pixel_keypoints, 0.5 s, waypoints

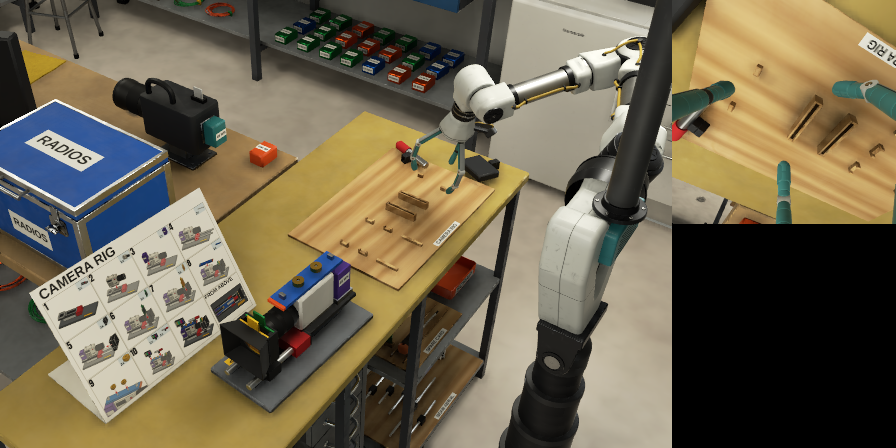R 263 -132 2042, -19 63 75, -62 52 -59, 109, tips 0 -61 199, 52 30 200, -53 30 200. Base. Camera 1300, 1 -77 -64

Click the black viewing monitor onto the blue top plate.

R633338567625378564628418545t500491500i509504500m492505500 B500500500
